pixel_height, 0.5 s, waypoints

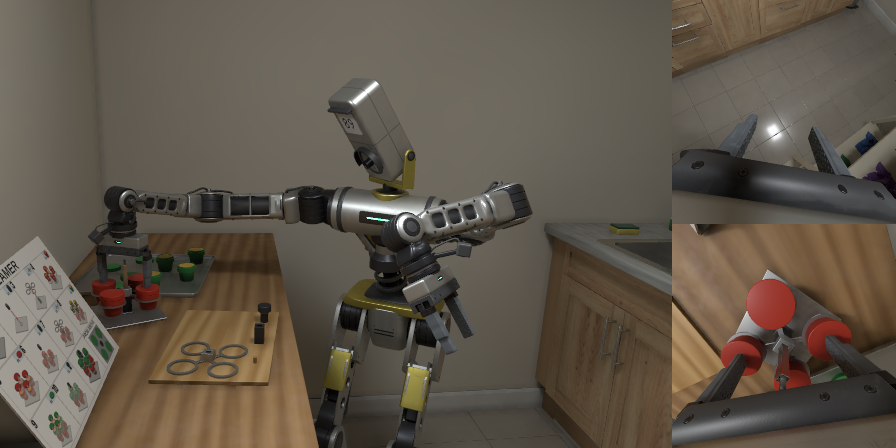R -512 513 1377, 0 100 0, -98 0 21, 110. L 231 428 927, 49 81 -32, -55 0 -83, 72. Base. Camera 607, 1 24 97, 100 -4 0

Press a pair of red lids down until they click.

R125287072501501499500 L456337179500501500500 B500500500
